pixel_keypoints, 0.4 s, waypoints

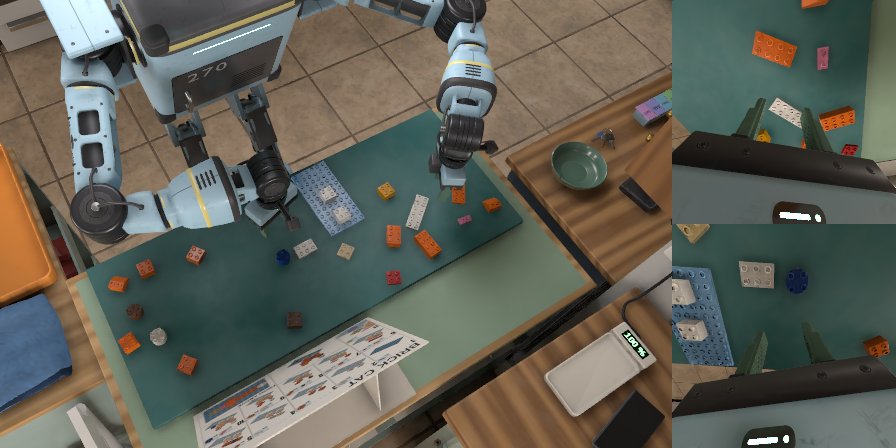R -139 -2 1283, -4 45 89, -66 65 -36, 49. L 246 -89 1332, -5 46 89, 1 89 -46, 49. Base. Camera 2019, 4 -47 -88

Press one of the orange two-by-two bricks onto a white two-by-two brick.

R356485472373504476357542472 L615399500 B500500500
